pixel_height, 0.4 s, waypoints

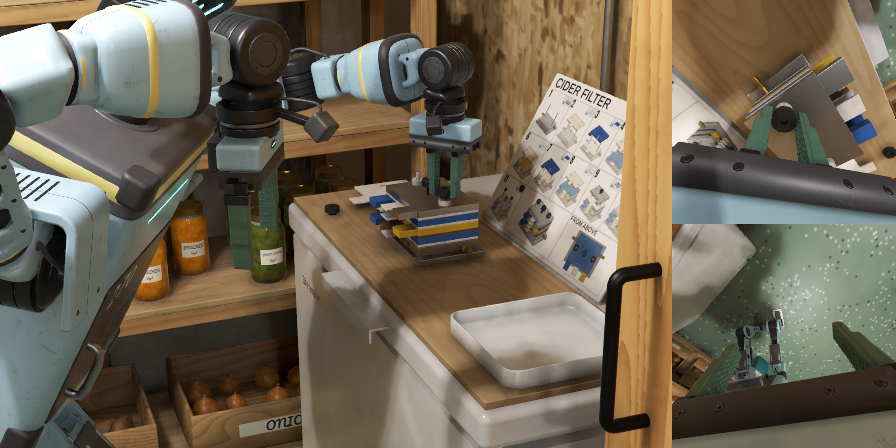R -100 446 1144, 0 100 0, -17 0 -99, 110. L 164 614 1775, -1 100 0, -86 0 51, 28. Base. Camera 748, -1 35 94, 100 3 0

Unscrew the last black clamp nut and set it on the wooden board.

R256236302 L444188133502390501472 B500500500
